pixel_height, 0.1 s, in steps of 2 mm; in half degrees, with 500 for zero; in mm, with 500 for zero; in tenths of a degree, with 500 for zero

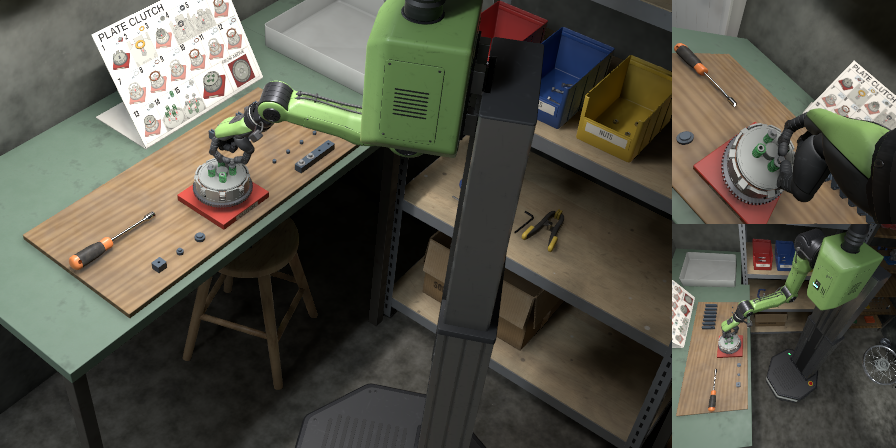R -184 1349 1615, 0 100 0, -90 0 44, 0, tips 14 35 107, 25 53 109, 7 45 70, -10 42 62. Base. Camera 2317, 3 69 73, 100 -4 0

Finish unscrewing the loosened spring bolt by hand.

R231162483500500500500t499505498i499496498m500500499r500500500 B500500500
